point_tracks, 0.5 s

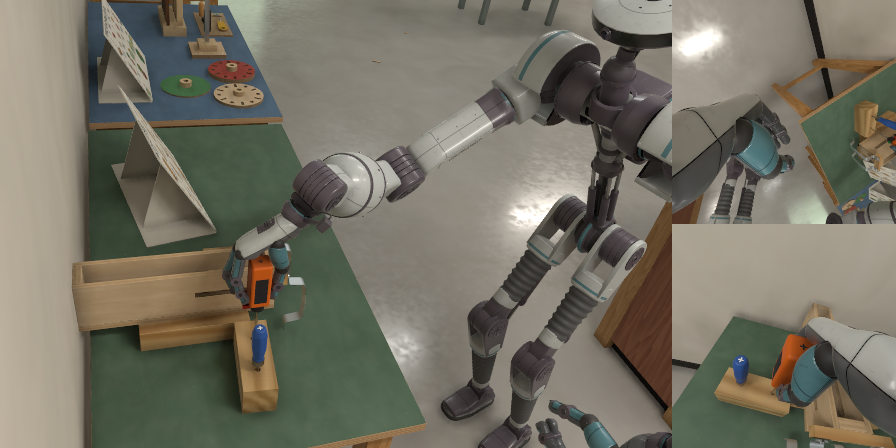R -157 139 1257, -7 92 39, -99 -1 -15, 36, tips 15 30 153, 31 84 155, 6 90 155. L 369 332 1053, -48 -44 76, 23 -90 -38, 22, tips 22 -37 153, 30 -79 155, 6 -79 154. Base. Camera 1888, 13 -79 -60
0: (258.3, 237.9, 1.210)
1: (271.2, 291.7, 1.261)
2: (243.1, 291.9, 1.253)
3: (0.015, 0.030, 0.153)
4: (0.031, 0.084, 0.155)
5: (0.006, 0.090, 0.155)
10: (610.5, 472.0, 0.962)
11: (557.4, 409.4, 1.045)
12: (548.5, 428.6, 1.061)
13: (0.022, -0.037, 0.153)
14: (0.030, -0.079, 0.155)
15: (0.006, -0.079, 0.154)
base: (0.000, 0.000, 0.000)

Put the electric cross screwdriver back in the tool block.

0: (258.1, 241.5, 1.217)
1: (267.1, 294.9, 1.266)
2: (246.8, 295.1, 1.260)
3: (0.018, 0.058, 0.146)
4: (0.030, 0.070, 0.151)
5: (0.006, 0.079, 0.153)
10: (610.7, 471.8, 0.962)
11: (557.6, 409.2, 1.045)
12: (548.6, 428.5, 1.061)
13: (0.022, -0.036, 0.153)
